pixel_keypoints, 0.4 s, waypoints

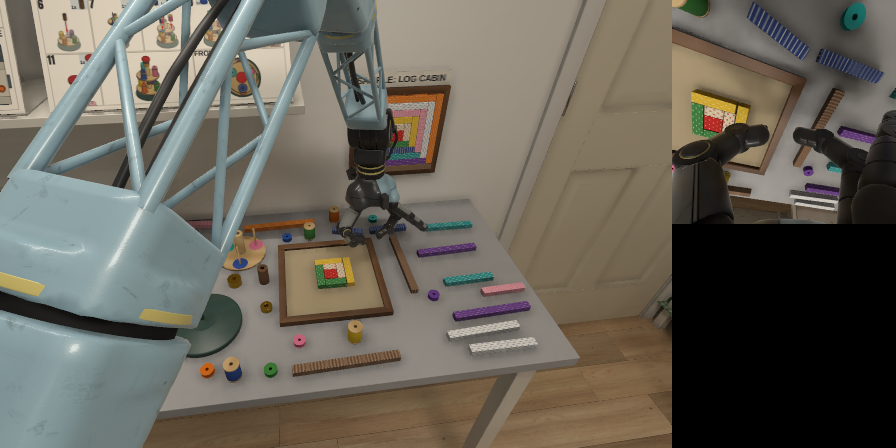R 86 36 931, 6 82 57, 91 -28 31, 28, tips 0 -30 158, 30 124 157, 0 21 160, -30 125 157. Camera 679, 1 -78 -63

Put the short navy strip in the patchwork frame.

R536446530528511530543511510t500508501i500499500m500497500r500500500
